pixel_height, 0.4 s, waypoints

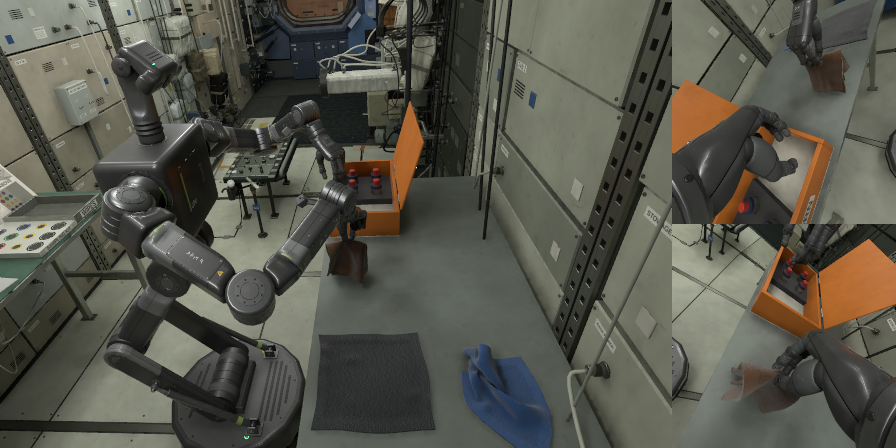R -17 653 914, 0 100 0, 26 0 97, 2, tips 13 34 125, 25 51 126, 4 52 125, -10 43 56, -22 42 51. L -62 586 1175, 0 100 0, -72 0 69, 36, tips 15 -22 124, 24 -72 125, 6 -72 125, -10 -40 66, -21 -39 60. Base. Camera 797, -4 55 84, 100 7 0

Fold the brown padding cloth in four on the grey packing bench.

R353234156500532500498t504526489i496488495m500490495r500500499l500500500 L329177211500500500501t500500500i500500500m500500500r500500500l500500500 B500500500
